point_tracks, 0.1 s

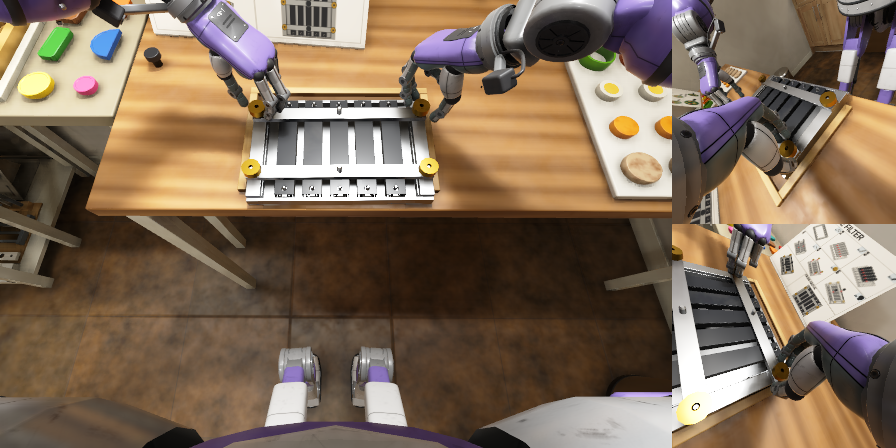R 139 -189 484, 1 37 93, -67 -69 28, 34, tips 15 22 124, 23 71 126, 6 71 125, -9 40 65. L -126 -190 483, 0 36 93, -92 -37 14, 34, tips 15 -22 125, 23 -71 125, 6 -71 126, -10 -41 65. Base. Head 0 69. Camera 434, 0 -36 -93
0: (448.0, 31.9, 0.372)
1: (435.6, 113.8, 0.476)
2: (410.3, 94.1, 0.491)
3: (0.015, 0.022, 0.124)
4: (0.023, 0.071, 0.126)
5: (0.006, 0.071, 0.125)
6: (-0.009, 0.040, 0.065)
10: (231.9, 31.3, 0.371)
11: (240.7, 98.0, 0.487)
12: (270.4, 108.6, 0.479)
13: (0.015, -0.022, 0.125)
14: (0.023, -0.071, 0.125)
15: (0.006, -0.071, 0.126)
16: (-0.010, -0.041, 0.065)
base: (0.000, 0.000, 0.000)
head: (-0.001, 1.200)

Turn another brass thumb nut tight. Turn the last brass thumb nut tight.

0: (448.4, 30.9, 0.373)
1: (438.0, 109.9, 0.479)
2: (407.5, 95.8, 0.490)
5: (0.006, 0.072, 0.125)
6: (-0.009, 0.040, 0.066)
10: (230.9, 31.5, 0.372)
11: (238.9, 101.9, 0.485)
12: (272.0, 104.9, 0.482)
13: (0.015, -0.023, 0.125)
15: (0.006, -0.071, 0.125)
